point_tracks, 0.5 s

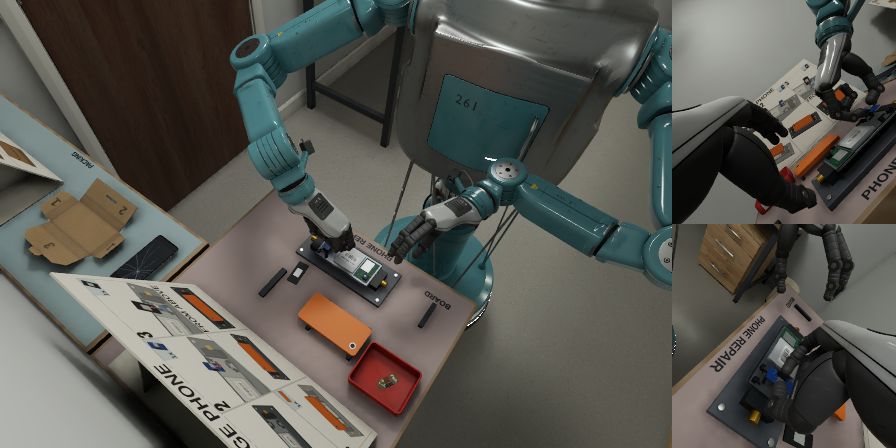R -12 40 836, -2 58 81, 80 49 -33, 4, tips 18 33 106, 18 60 108, 7 44 65. L 130 52 776, -57 74 35, 58 5 82, 72, tips 15 -3 124, 21 -90 125, 4 -90 126. Base. Camera 739, 2 -58 -81
0: (329.2, 205.7, 0.739)
1: (323.7, 240.3, 0.840)
2: (333.6, 246.6, 0.832)
3: (0.018, 0.033, 0.106)
4: (0.018, 0.060, 0.108)
5: (0.007, 0.044, 0.065)
10: (450.8, 201.4, 0.734)
11: (417.4, 251.8, 0.814)
12: (394.9, 251.8, 0.739)
13: (0.015, -0.003, 0.124)
14: (0.021, -0.090, 0.125)
15: (0.004, -0.090, 0.126)
base: (0.000, 0.000, 0.000)

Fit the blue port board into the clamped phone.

0: (328.1, 207.8, 0.742)
1: (323.9, 242.1, 0.844)
2: (332.1, 247.5, 0.837)
3: (0.018, 0.034, 0.105)
4: (0.019, 0.056, 0.106)
15: (0.004, -0.091, 0.126)
